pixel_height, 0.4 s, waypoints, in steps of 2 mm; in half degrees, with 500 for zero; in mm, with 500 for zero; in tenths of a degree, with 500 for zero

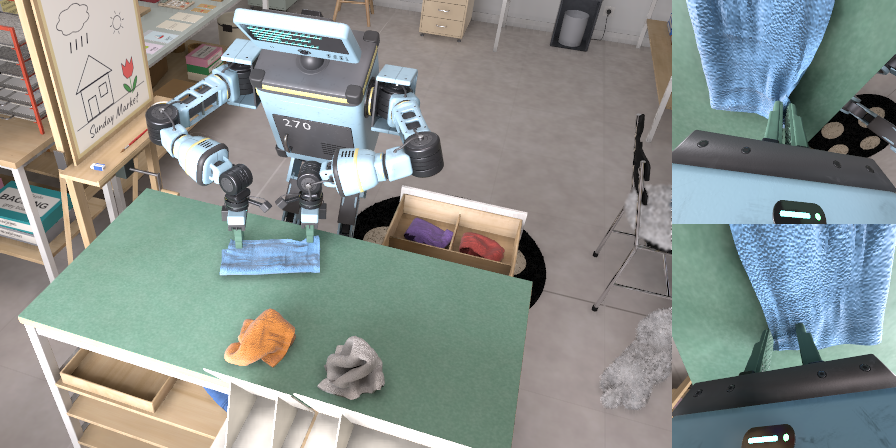R -239 1194 1401, 0 100 -6, 4 -6 -100, 33. L -33 1173 1400, 0 100 -1, 2 1 100, 6. Base. Camera 2019, 2 63 78, 100 -4 0

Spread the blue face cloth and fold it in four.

R239238411499500500500 L309236423500500500502
